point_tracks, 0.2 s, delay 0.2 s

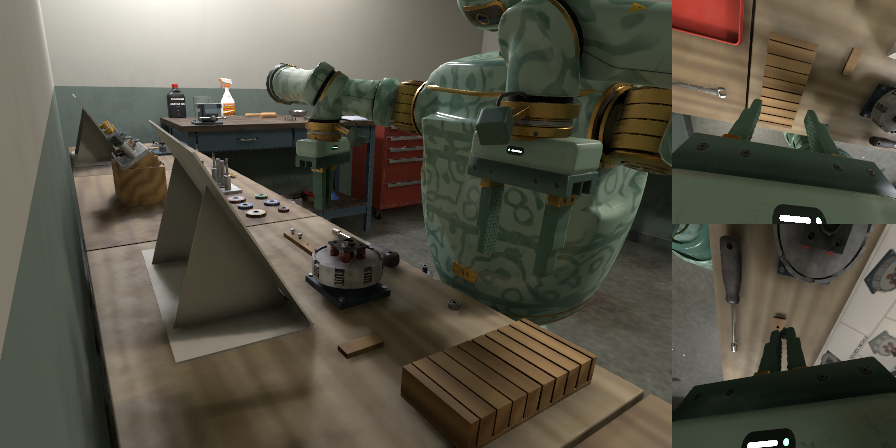R -25 -43 835, -3 95 30, -56 24 -79, 9. L 186 29 452, -3 95 31, -52 -28 81, 60. Base. Camera 342, 2 -95 -31
0: (323.2, 137.9, 0.799)
1: (326.2, 199.4, 0.847)
2: (317.5, 202.3, 0.824)
10: (532.8, 134.4, 0.415)
11: (482.5, 239.2, 0.484)
12: (548.1, 264.8, 0.419)
base: (0.000, 0.000, 0.000)

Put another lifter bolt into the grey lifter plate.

0: (344.9, 134.4, 0.719)
1: (341.2, 202.9, 0.764)
2: (345.1, 205.8, 0.746)
10: (533.2, 134.5, 0.415)
11: (482.7, 239.3, 0.484)
12: (548.3, 265.0, 0.419)
